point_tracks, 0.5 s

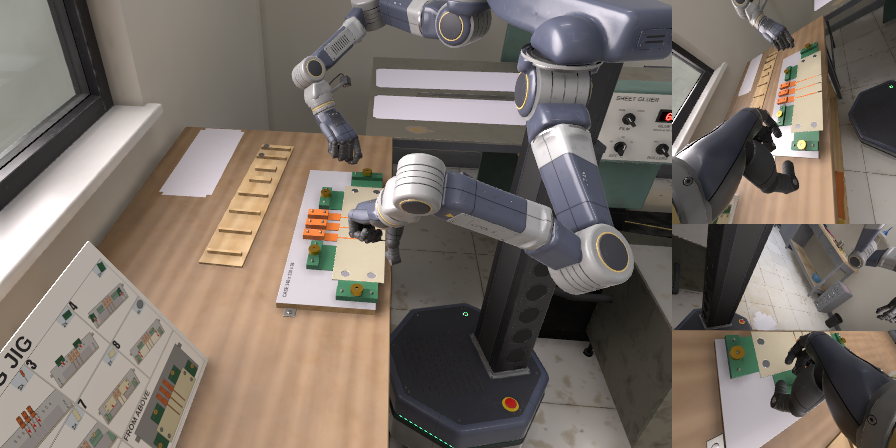R 19 -161 1329, -1 80 59, 68 44 -59, 16, tips 17 25 107, 17 69 108, 7 44 74, -10 40 66, -22 39 60. L 79 47 912, -1 80 60, 41 55 -73, 25, tips 16 -19 107, 16 -74 108, 6 -44 74, -10 -40 66, -21 -39 59. Base. Camera 1578, 1 -80 -60
0: (343.3, 117.9, 1.258)
1: (337.8, 158.3, 1.340)
2: (347.2, 163.4, 1.319)
3: (0.017, 0.025, 0.107)
4: (0.017, 0.069, 0.108)
5: (0.007, 0.044, 0.074)
6: (-0.010, 0.040, 0.066)
7: (-0.022, 0.039, 0.060)
10: (383.7, 192.8, 0.840)
11: (385.6, 256.9, 0.896)
12: (373.6, 242.0, 0.929)
13: (0.016, -0.019, 0.107)
14: (0.016, -0.074, 0.108)
15: (0.006, -0.044, 0.074)
16: (-0.010, -0.040, 0.066)
17: (-0.021, -0.039, 0.059)
base: (0.000, 0.000, 0.000)

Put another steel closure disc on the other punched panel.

0: (302.6, 105.4, 1.317)
1: (302.3, 144.1, 1.402)
2: (305.3, 150.3, 1.374)
3: (0.017, 0.025, 0.106)
4: (0.017, 0.068, 0.108)
6: (-0.010, 0.040, 0.065)
7: (-0.022, 0.040, 0.059)
10: (383.7, 192.7, 0.840)
11: (385.6, 256.8, 0.895)
12: (373.6, 242.0, 0.928)
14: (0.016, -0.075, 0.107)
